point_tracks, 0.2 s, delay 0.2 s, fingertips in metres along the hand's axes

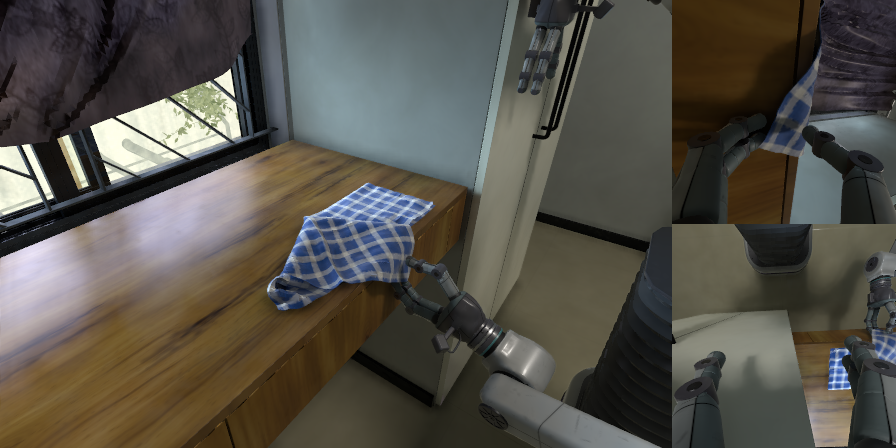R 391 -279 739, 3 85 53, -62 43 -66, 126, tips 0 -75 146, 12 74 147, -12 74 147. L 129 90 699, -72 -60 35, 24 -69 -69, 39, tips 0 29 145, 12 -27 146, -12 -27 146. Camera 1250, -2 -85 -53
0: (557.4, 4.7, 0.675)
1: (550.0, 70.3, 0.787)
2: (528.8, 84.2, 0.691)
3 thumb: (0.000, -0.075, 0.146)
4 index: (0.012, 0.074, 0.147)
5 middle: (-0.012, 0.074, 0.147)
10: (462.0, 318.6, 0.657)
11: (412.5, 263.0, 0.678)
12: (400.6, 282.5, 0.719)
13 thumb: (0.000, 0.029, 0.145)
14 index: (0.012, -0.027, 0.146)
15 middle: (-0.012, -0.027, 0.146)

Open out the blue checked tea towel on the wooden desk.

0: (557.5, 4.7, 0.675)
1: (550.0, 70.4, 0.787)
2: (528.8, 84.2, 0.691)
10: (462.5, 315.2, 0.653)
11: (411.7, 260.9, 0.678)
12: (401.5, 277.8, 0.712)
13 thumb: (0.000, 0.025, 0.145)
14 index: (0.012, -0.023, 0.146)
15 middle: (-0.012, -0.023, 0.146)
